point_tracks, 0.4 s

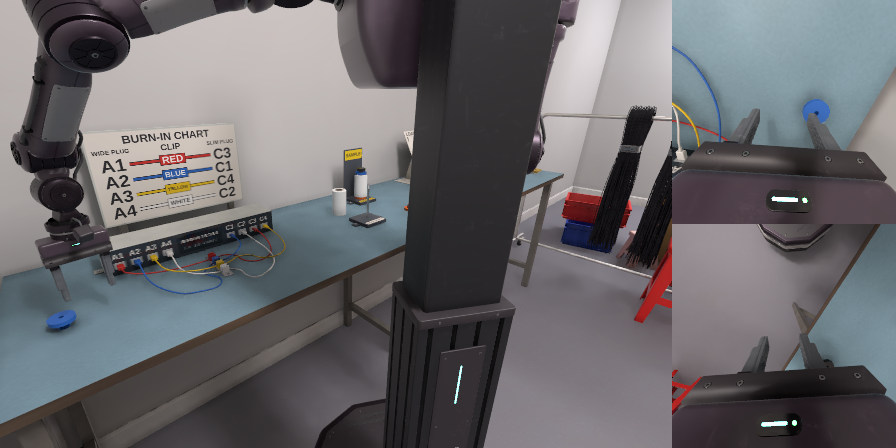R 427 -77 1089, 0 93 37, -95 -11 28, 44. L -522 132 699, 1 93 37, -68 28 -68, 68. Base. Camera 1230, -1 -93 -37
0: (469.7, 163.5, 1.046)
1: (474.8, 200.6, 1.081)
2: (454.2, 198.9, 1.098)
10: (70.8, 233.6, 0.654)
11: (62.4, 294.5, 0.669)
12: (112.0, 277.4, 0.729)
base: (0.000, 0.000, 0.000)

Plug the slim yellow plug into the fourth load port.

0: (469.8, 163.5, 1.045)
1: (474.9, 200.6, 1.080)
2: (454.3, 198.9, 1.098)
10: (35.2, 244.0, 0.625)
11: (27.2, 307.6, 0.639)
12: (81.8, 288.5, 0.700)
